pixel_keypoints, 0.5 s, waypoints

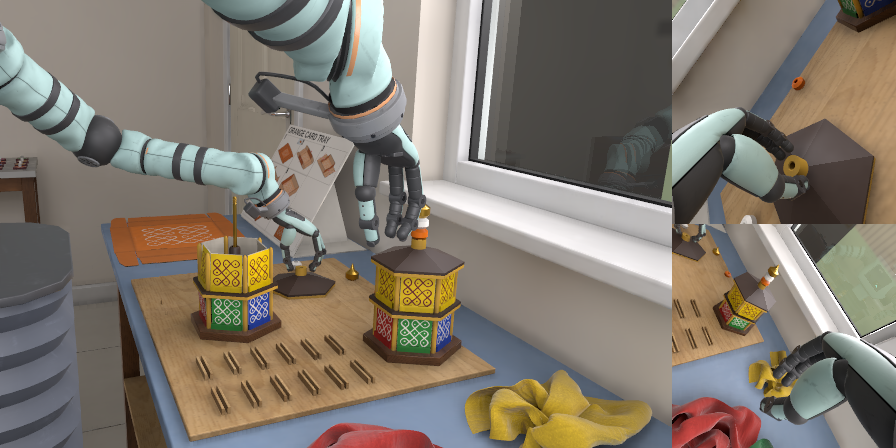R 47 6 571, -3 97 25, 65 -17 74, 23, tips 12 21 105, 18 57 105, 4 57 105. L -66 80 1143, -3 97 24, -98 1 -17, 29, tips 13 -19 104, 18 -60 105, 4 -61 105. Base. Camera 415, 3 -97 -25

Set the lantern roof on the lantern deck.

R554318500533515497561501503t500500500i500500500m500500500 L466474501456565502473564500t500493500i500510500m500510500 B500500500
